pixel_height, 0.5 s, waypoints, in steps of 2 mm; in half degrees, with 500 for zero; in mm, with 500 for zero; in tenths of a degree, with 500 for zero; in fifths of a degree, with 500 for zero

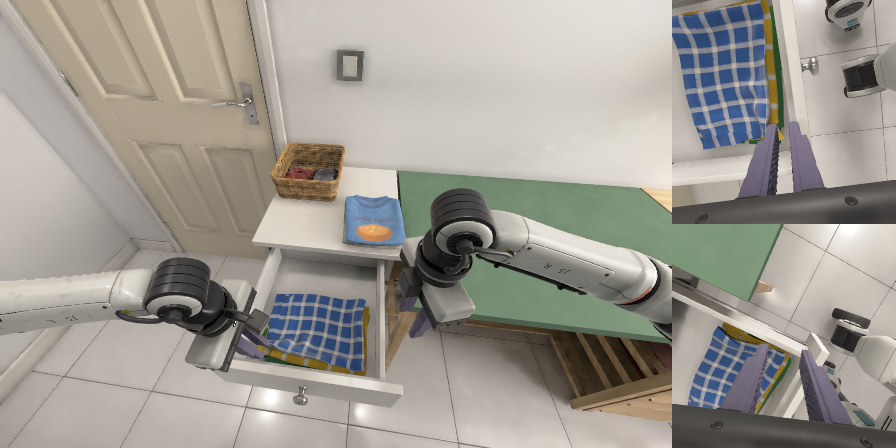R 143 457 201, 0 100 0, 18 0 -98, 39. L -158 529 174, 14 99 5, -13 7 -99, 13. Base. Head 0 45. Camera 1341, 0 71 71, 100 0 0

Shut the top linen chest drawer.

R453317458499473500503 L258381397509502484487 B500500500 E500500
